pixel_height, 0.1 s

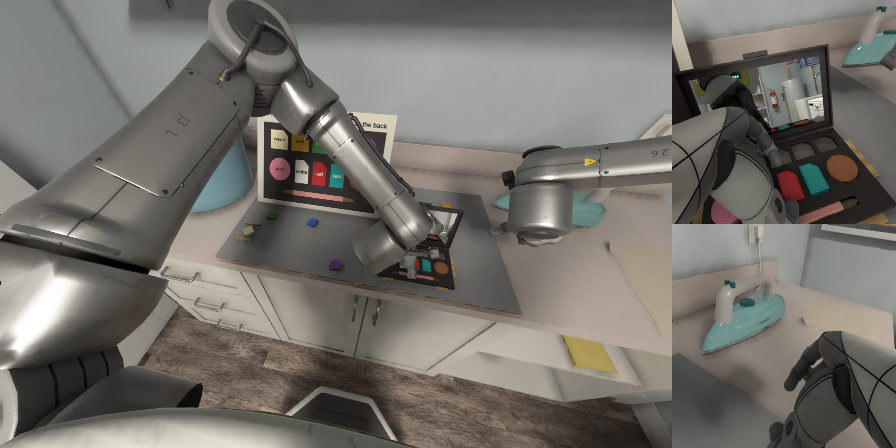R 428 425 364, -1 89 45, 100 0 2, 23, tips 15 23 123, 17 78 124, 7 47 80, -11 43 71. L 204 498 328, 45 89 -10, -20 0 -98, 24, tips 15 -22 122, 17 -79 124, 7 -47 80, -11 -44 71. Base. Head 11 47. Camera 524, 0 73 68, 100 0 0

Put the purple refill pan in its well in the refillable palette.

R492235093500485500501t500500500i500500500m500500500r500500500 L410257040501500502500t500500500i500500500m500500500r500500500 B500500500
